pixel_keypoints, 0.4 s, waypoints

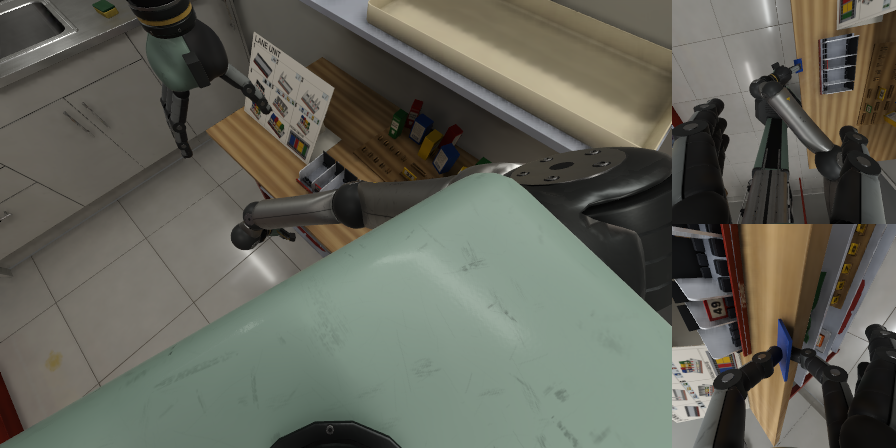R -164 -38 892, 36 -31 88, -35 83 43, 1, tips 0 -10 144, 23 91 137, 0 8 146, -23 92 137. L -189 -171 422, 0 41 91, 86 -47 21, 126, tips 0 76 145, 23 -74 147, 0 -74 147, -23 -74 147. Base. Head -31 66. Camera 819, 0 -40 -91

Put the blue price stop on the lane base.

R434488465453475477453478471t500505498i500492505m500493497r500491505 L348236499427323499345373499 B500500500
